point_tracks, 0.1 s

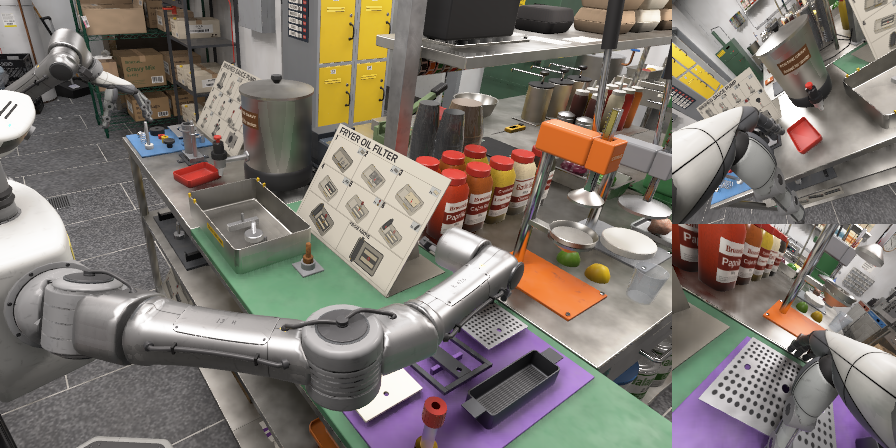R 289 175 992, -7 80 59, 84 -28 47, 104, tips 7 -25 127, 25 126 126, 7 127 127, -11 127 123. L -599 -297 1319, -4 86 51, -72 32 -61, 104, tips 9 10 133, 25 -112 135, 7 -113 135, -11 -113 131. Base. Camera 676, 4 -86 -51
0: (483.1, 262.1, 0.920)
1: (448.1, 314.4, 0.963)
2: (488.1, 293.7, 1.021)
3: (0.007, -0.025, 0.127)
4: (0.025, 0.126, 0.126)
5: (0.007, 0.127, 0.127)
6: (-0.011, 0.127, 0.123)
10: (118.7, 77.3, 1.258)
11: (104.7, 124.0, 1.281)
12: (147.6, 116.0, 1.357)
13: (0.009, 0.010, 0.133)
14: (0.025, -0.112, 0.135)
15: (0.007, -0.113, 0.135)
16: (-0.011, -0.113, 0.131)
base: (0.000, 0.000, 0.000)

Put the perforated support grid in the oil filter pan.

0: (481.4, 267.5, 0.927)
1: (446.9, 319.2, 0.970)
2: (486.7, 298.2, 1.028)
3: (0.006, -0.025, 0.126)
6: (-0.011, 0.128, 0.122)
10: (118.4, 77.2, 1.258)
11: (104.5, 124.0, 1.281)
12: (147.4, 115.9, 1.357)
